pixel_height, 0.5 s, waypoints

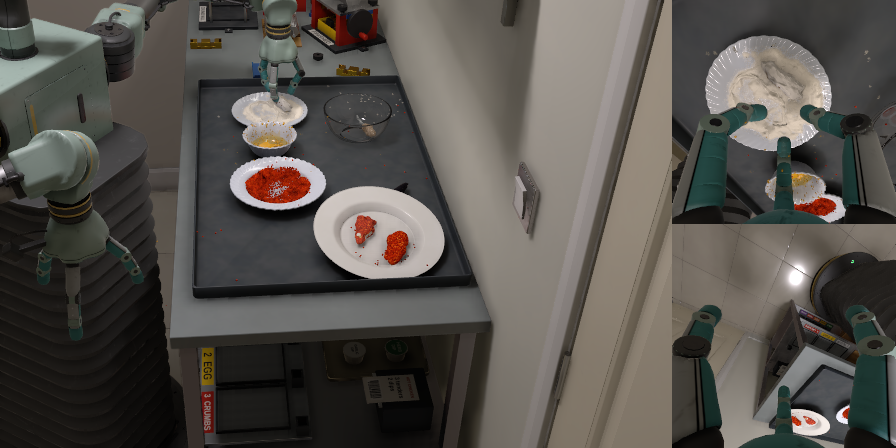R -348 879 1017, 0 100 0, -6 0 100, 142, tips 0 -82 147, 71 41 147, -71 41 147. L -109 1034 1987, 0 100 0, 95 0 32, 44, tips 0 30 146, 26 -15 146, -26 -15 146. Base. Camera 1108, 2 59 81, 100 -3 0

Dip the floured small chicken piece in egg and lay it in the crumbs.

R085293229500500500500t500499500 L278091063502488498504t500502500i502499500m498499500 B500500500
